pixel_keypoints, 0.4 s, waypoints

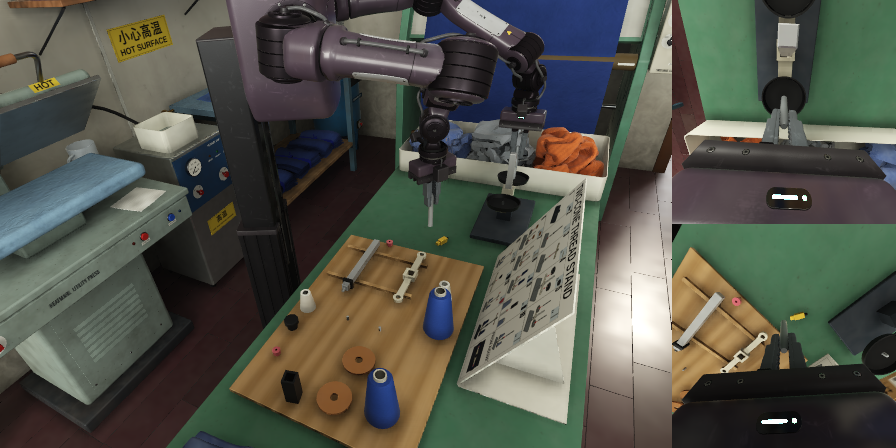R 247 -62 1113, 10 82 57, 90 -31 29, 11. L 518 -206 1228, 6 86 51, -86 -21 47, 11. Base. Camera 756, -9 -82 -57

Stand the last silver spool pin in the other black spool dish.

R595401500591465502597462499 L685330502668390507688394497
